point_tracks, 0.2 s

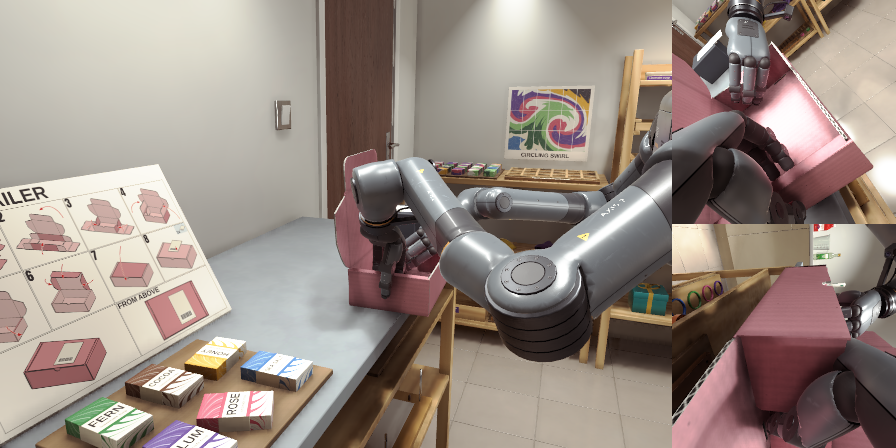R 153 90 1134, -74 60 32, -34 7 -94, 0, tips 17 36 124, 24 51 124, 6 51 122, -13 52 120. L 96 116 942, -8 98 18, -31 15 -94, 31, tips 18 -25 123, 26 -72 124, 6 -74 124, -15 -74 121. Base. Camera 1240, -1 -97 -24
0: (447.5, 231.7, 1.096)
1: (404.8, 263.0, 1.144)
2: (402.8, 264.3, 1.125)
3: (0.017, 0.036, 0.124)
4: (0.024, 0.051, 0.124)
5: (0.006, 0.051, 0.122)
6: (-0.013, 0.052, 0.120)
10: (393.4, 222.0, 0.921)
11: (384.1, 289.7, 0.918)
12: (390.0, 282.4, 0.966)
13: (0.018, -0.025, 0.123)
14: (0.026, -0.072, 0.124)
15: (0.006, -0.074, 0.124)
16: (-0.015, -0.074, 0.121)
base: (0.000, 0.000, 0.000)

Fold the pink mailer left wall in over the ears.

0: (447.3, 235.5, 1.100)
1: (404.8, 266.6, 1.147)
2: (402.8, 268.0, 1.128)
3: (0.024, 0.057, 0.116)
4: (0.023, 0.036, 0.117)
5: (0.006, 0.042, 0.117)
6: (-0.013, 0.050, 0.119)
10: (392.3, 228.0, 0.932)
11: (375.3, 293.0, 0.929)
12: (381.8, 287.8, 0.973)
13: (0.018, -0.028, 0.123)
14: (0.026, -0.070, 0.124)
15: (0.006, -0.072, 0.124)
